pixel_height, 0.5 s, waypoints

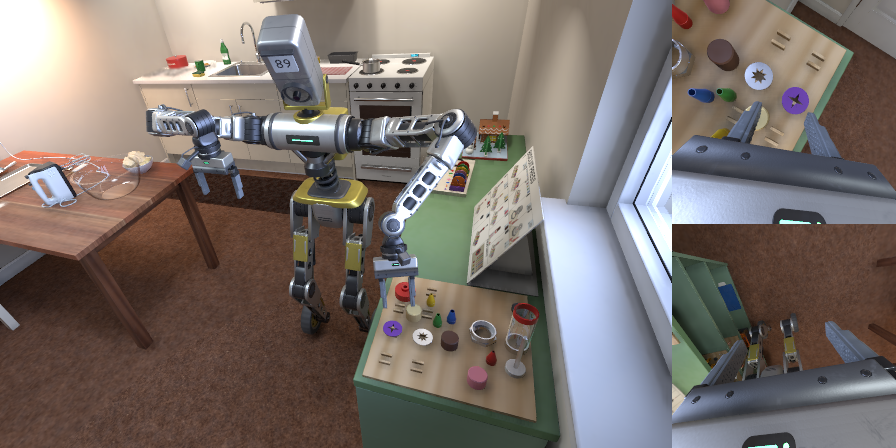R -390 525 928, 0 100 0, -94 0 34, 110. L 91 748 656, 2 87 -50, -100 4 3, 60. Base. Camera 831, -6 59 81, 100 10 0

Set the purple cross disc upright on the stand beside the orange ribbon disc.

R221191306 L393312084490496504500 B500500500
